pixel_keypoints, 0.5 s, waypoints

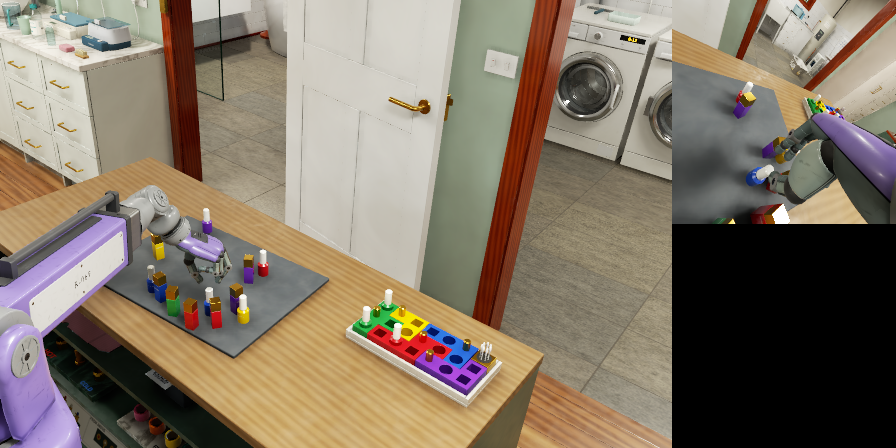R -284 117 1456, -5 85 52, 97 -8 22, 24, tips 15 28 122, 24 67 123, 6 67 122, -8 31 78, -18 32 70. Base. Camera 982, 5 -85 -52

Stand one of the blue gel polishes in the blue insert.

R371538517362605516385601517t500500500i500501500m500501500r500500499l500500500 B500500500
